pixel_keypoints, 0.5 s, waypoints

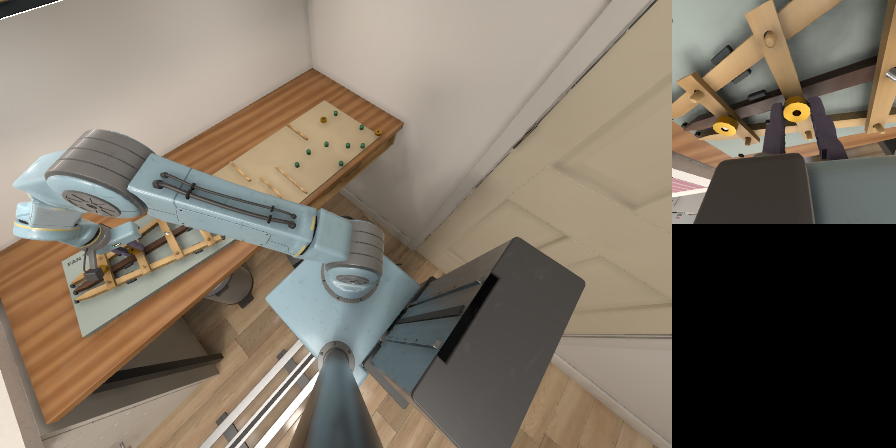R -595 78 640, 0 44 90, 86 -45 22, 25. Base. Camera 1546, 0 -44 -90

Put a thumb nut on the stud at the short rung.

R253506512293530521297536497 B500500500
